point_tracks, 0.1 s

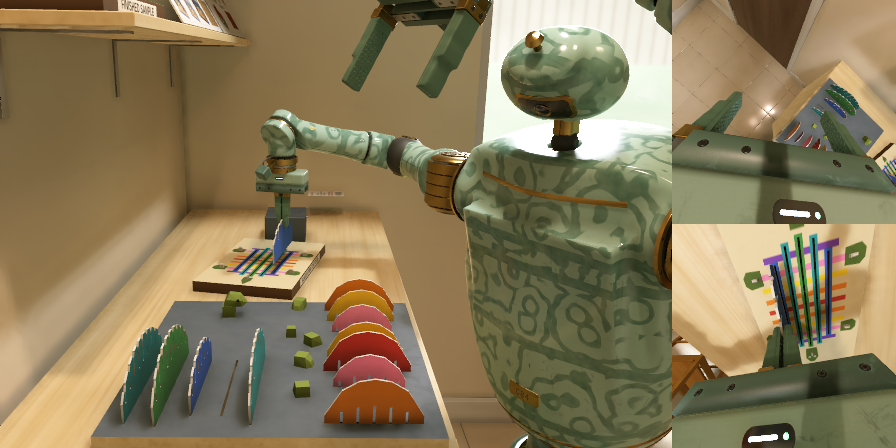R -122 -7 1429, -2 95 31, -98 -7 17, 2. L 51 -136 581, -46 88 -5, -52 -23 82, 110. Base. Camera 490, 2 -97 -26
0: (281.3, 169.1, 1.392)
1: (286.5, 220.5, 1.427)
2: (277.2, 219.8, 1.431)
10: (448.4, -33.5, 0.587)
11: (352.2, 75.1, 0.634)
12: (435.6, 79.6, 0.527)
base: (0.000, 0.000, 0.000)

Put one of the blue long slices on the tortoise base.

0: (280.9, 171.5, 1.394)
1: (285.7, 222.6, 1.430)
2: (277.3, 222.0, 1.433)
10: (448.3, -33.4, 0.587)
11: (352.0, 75.1, 0.634)
12: (435.4, 79.6, 0.527)
